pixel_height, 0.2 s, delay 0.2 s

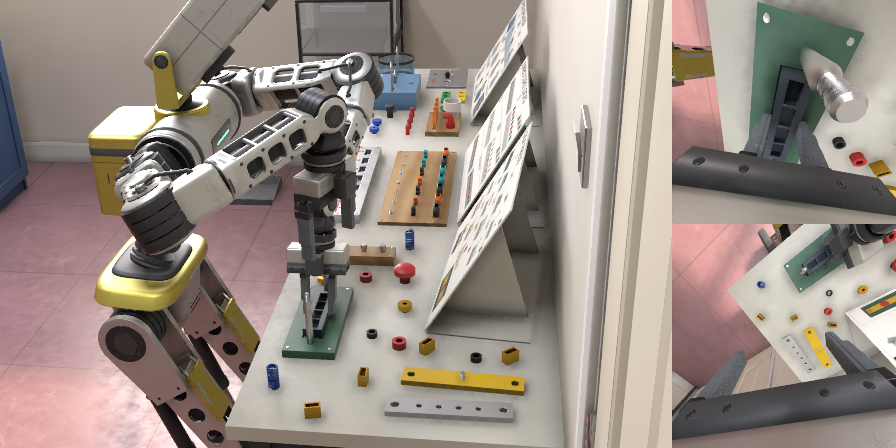R -48 696 1349, 0 100 0, 51 0 86, 110. L -82 951 1551, -4 98 -19, 99 1 -17, 36. Base. Camera 986, -2 45 89, 100 5 0

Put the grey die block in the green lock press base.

R328235290 L318308032500500500490 B500500500
